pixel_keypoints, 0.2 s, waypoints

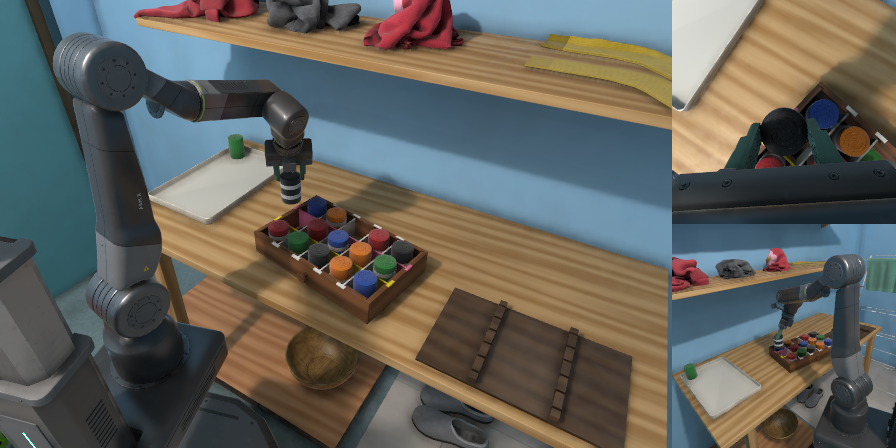R -119 -126 1144, -6 47 88, 99 -6 10, 51. Base. Camera 768, 1 -80 -60

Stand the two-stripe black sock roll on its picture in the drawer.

R458394488448437489470436488 B500500500
